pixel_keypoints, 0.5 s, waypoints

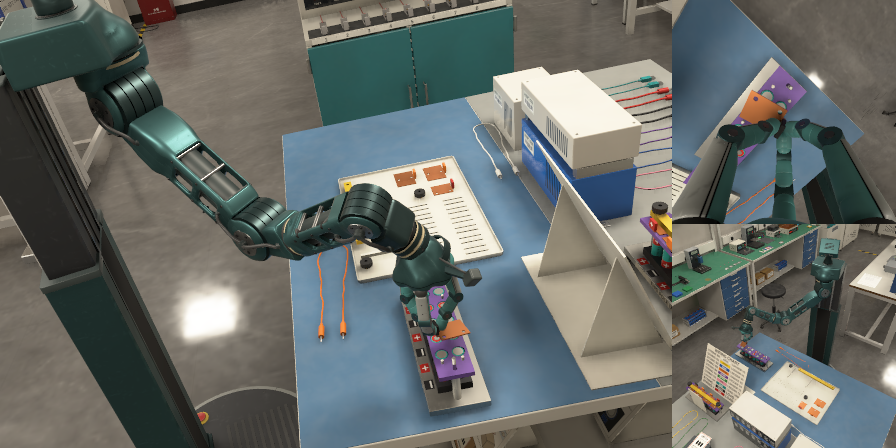R 155 163 1011, 19 87 45, -95 28 -16, 2, tips 0 -14 153, 6 4 150, -6 4 151. Base. Camera 880, -18 -80 -57

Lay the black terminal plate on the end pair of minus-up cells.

R580591485598671496587675501t500514493i489493492m512493492
